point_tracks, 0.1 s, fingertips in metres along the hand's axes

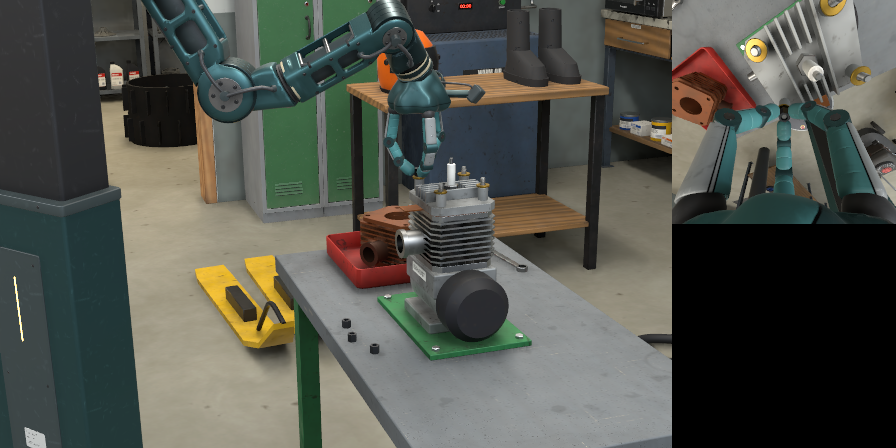R 134 -93 1648, 3 96 29, -68 23 -70, 13, tips 0 -15 151, 13 7 151, -12 7 152. Base. Camera 664, -3 -95 -30
0: (417.7, 92.1, 1.613)
1: (424.1, 163.8, 1.659)
2: (411.6, 167.6, 1.636)
3 thumb: (0.000, -0.015, 0.151)
4 index: (0.013, 0.007, 0.151)
5 middle: (-0.012, 0.007, 0.152)
base: (0.000, 0.000, 0.000)

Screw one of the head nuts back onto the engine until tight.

0: (417.9, 92.2, 1.612)
1: (420.1, 162.9, 1.665)
2: (415.8, 168.4, 1.631)
3 thumb: (0.000, -0.017, 0.153)
4 index: (0.015, 0.008, 0.152)
5 middle: (-0.013, 0.008, 0.153)
